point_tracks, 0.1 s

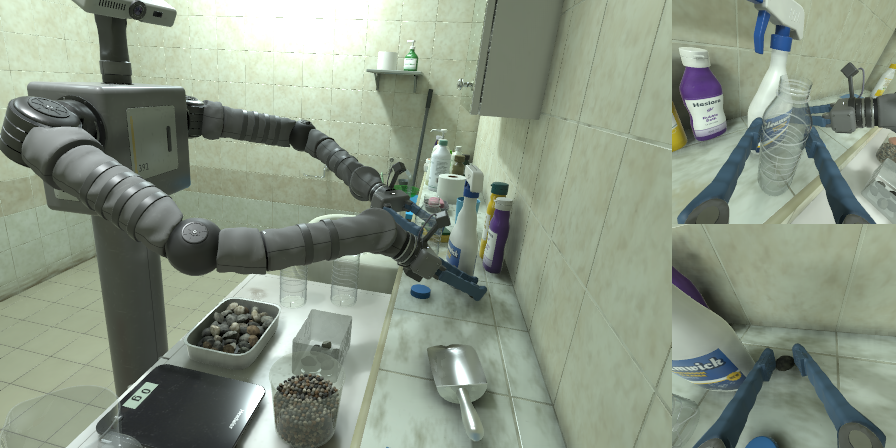R 289 133 878, 85 47 25, 9 33 -94, 27. L 220 12 1003, 56 50 -66, -81 14 -57, 61. Camera 430, 6 -95 -32
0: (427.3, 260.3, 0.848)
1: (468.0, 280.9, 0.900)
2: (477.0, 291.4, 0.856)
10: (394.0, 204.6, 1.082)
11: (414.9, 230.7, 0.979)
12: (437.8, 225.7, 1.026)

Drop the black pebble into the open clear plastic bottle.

0: (426.3, 259.7, 0.847)
1: (466.8, 281.0, 0.899)
2: (475.5, 291.1, 0.856)
10: (394.0, 204.6, 1.082)
11: (415.4, 230.6, 0.980)
12: (437.3, 225.8, 1.025)
